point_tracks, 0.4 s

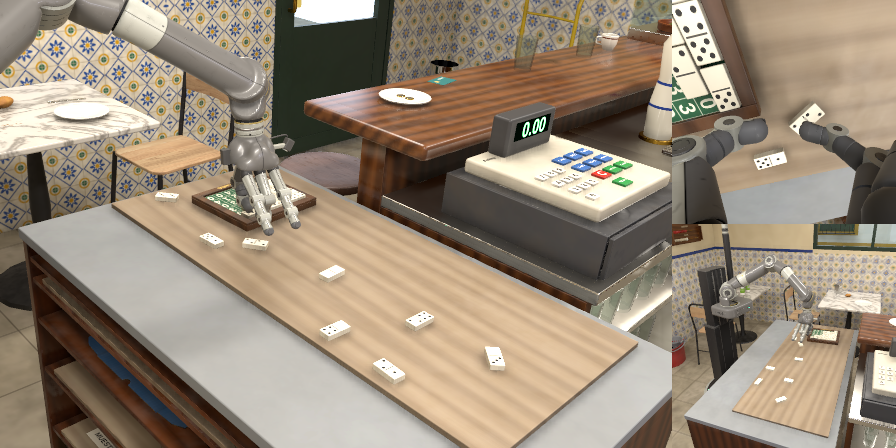R -173 -22 1544, 2 93 37, 54 30 -79, 31, tips 0 -29 158, 30 125 157, 0 26 161, -30 125 157. Base. Camera 738, 7 -90 -44
0: (250.2, 158.5, 1.500)
1: (248.2, 209.3, 1.564)
2: (259.0, 216.3, 1.524)
3: (0.000, -0.029, 0.158)
4: (0.030, 0.125, 0.157)
5: (0.000, 0.026, 0.161)
6: (-0.030, 0.125, 0.157)
base: (0.000, 0.000, 0.000)

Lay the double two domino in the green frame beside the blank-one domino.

0: (250.8, 169.8, 1.468)
1: (257.2, 220.9, 1.534)
2: (251.5, 229.7, 1.487)
4: (0.030, 0.124, 0.156)
5: (0.000, 0.026, 0.160)
6: (-0.030, 0.124, 0.157)
